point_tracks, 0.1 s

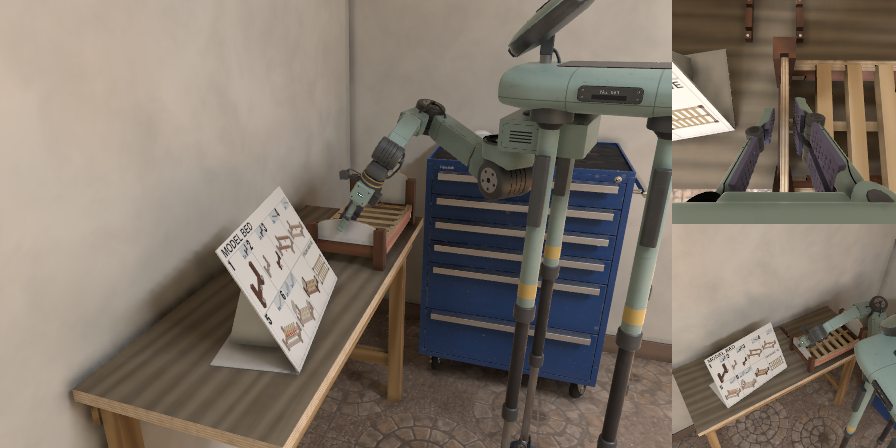R 24 -2 1485, -46 75 48, 35 -34 87, 23. Base. Camera 660, -2 -93 -36
0: (363.9, 189.6, 1.428)
1: (340.7, 224.9, 1.466)
2: (345.8, 219.8, 1.504)
base: (0.000, 0.000, 0.000)

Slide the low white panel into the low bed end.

0: (366.8, 179.9, 1.415)
1: (343.3, 215.8, 1.454)
2: (348.4, 210.8, 1.492)
